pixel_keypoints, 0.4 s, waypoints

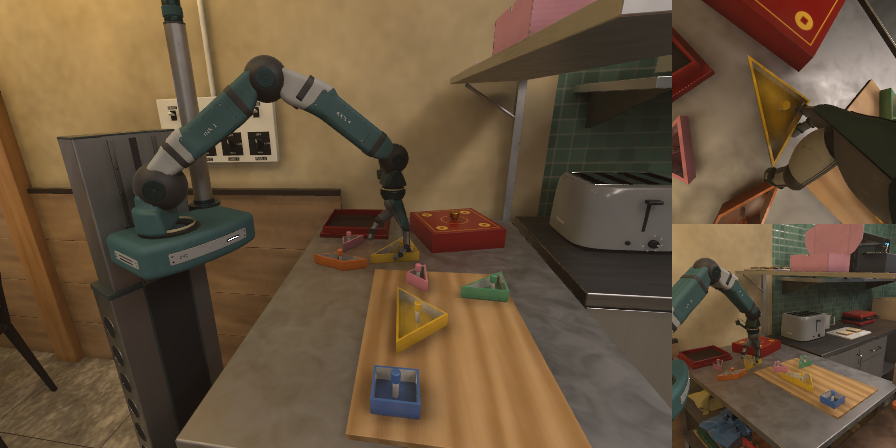R 122 50 979, -57 76 32, 82 57 11, 89, tips 14 20 124, 27 140 101, 3 107 125. Base. Camera 431, -4 -95 -32

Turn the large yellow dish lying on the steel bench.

R569465494528501490556530492t500500500i499501499m501500500 B500500500
